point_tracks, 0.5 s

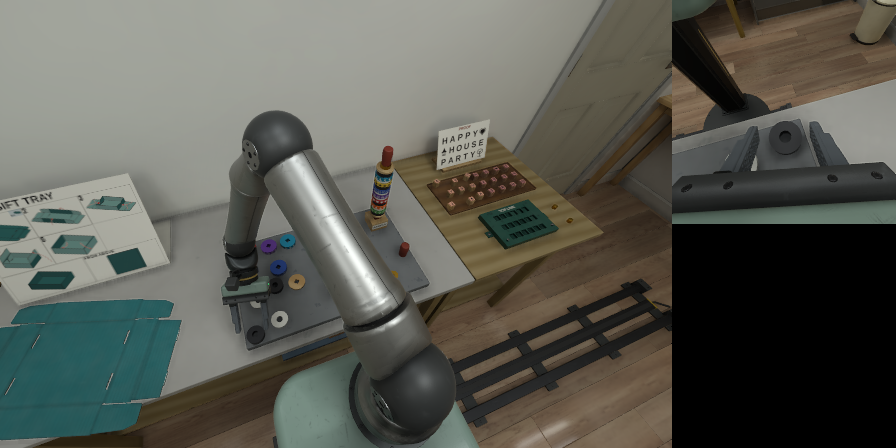R -216 262 738, 10 99 14, -99 11 -9, 59. Base. Head -19 52. Camera 818, 0 -61 -79
0: (244.5, 280.1, 0.722)
1: (266.7, 322.5, 0.742)
2: (235.5, 326.9, 0.735)
base: (0.000, 0.000, 0.000)
head: (-0.336, 0.909)

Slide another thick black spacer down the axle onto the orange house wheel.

0: (247.4, 288.3, 0.743)
1: (268.9, 329.4, 0.763)
2: (238.6, 333.7, 0.756)
head: (-0.339, 0.908)
